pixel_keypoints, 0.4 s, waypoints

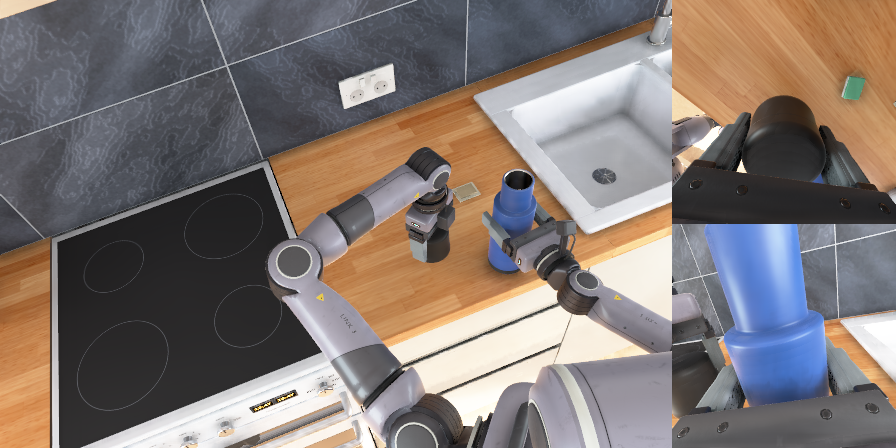R 331 -25 1060, -41 -68 61, 90 -41 14, 76. L 190 32 1097, 16 60 79, 58 -70 42, 74. Camera 1014, -16 -60 -78

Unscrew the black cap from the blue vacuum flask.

R708545499649492500687465499 L587502552602533543577571554
